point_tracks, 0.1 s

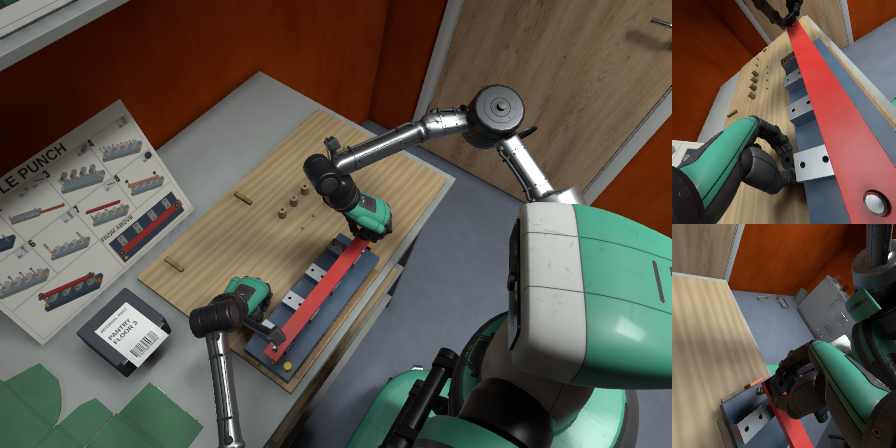R 64 16 1017, -8 56 82, 100 5 6, 20, tips 14 27 124, 23 62 126, 6 62 126, -10 43 56, -22 42 51. L -164 185 996, -9 55 83, -33 77 -54, 24, tips 15 -25 125, 24 -64 125, 7 -65 125, -10 -40 66, -21 -39 60. Base. Camera 1813, 8 -55 -83
0: (373.5, 196.1, 0.919)
1: (355.8, 230.2, 1.016)
2: (374.6, 231.1, 1.019)
3: (0.014, 0.027, 0.124)
4: (0.023, 0.062, 0.126)
5: (0.006, 0.062, 0.126)
6: (-0.010, 0.043, 0.056)
7: (-0.022, 0.042, 0.051)
10: (252.5, 286.9, 0.896)
11: (251.2, 321.4, 0.984)
12: (260.2, 302.9, 1.008)
13: (0.015, -0.025, 0.125)
14: (0.024, -0.064, 0.125)
15: (0.007, -0.065, 0.125)
16: (-0.010, -0.040, 0.066)
17: (-0.021, -0.039, 0.060)
base: (0.000, 0.000, 0.000)

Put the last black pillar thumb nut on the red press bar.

0: (373.3, 196.2, 0.919)
1: (359.0, 230.5, 1.017)
2: (370.9, 231.0, 1.018)
3: (0.015, 0.041, 0.120)
4: (0.022, 0.054, 0.123)
5: (0.006, 0.054, 0.123)
7: (-0.021, 0.042, 0.051)
10: (252.5, 287.0, 0.897)
11: (253.0, 317.7, 0.989)
12: (258.3, 306.6, 1.004)
13: (0.016, -0.039, 0.122)
14: (0.023, -0.061, 0.124)
15: (0.006, -0.058, 0.124)
16: (-0.010, -0.040, 0.063)
17: (-0.021, -0.039, 0.057)
